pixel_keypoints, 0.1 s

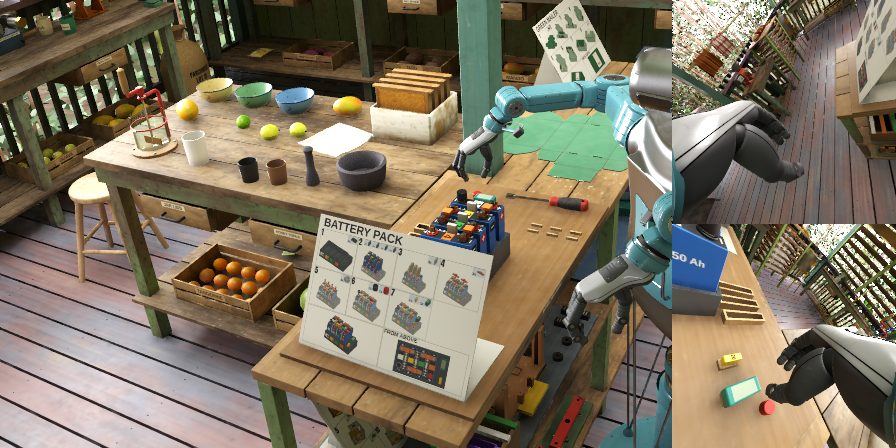R 380 -135 2198, 12 85 51, -99 12 3, 34, tips 15 22 124, 21 71 126, 4 71 125. L 415 167 1264, 12 85 51, 98 -17 5, 43, tips 15 -18 125, 21 -76 126, 5 -76 126. Base. Camera 2036, -12 -85 -51

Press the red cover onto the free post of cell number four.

R637373522646429522631432521t500500500i500501500m500500500 L763562500777651500742661500t500500500i500500500 B500500500
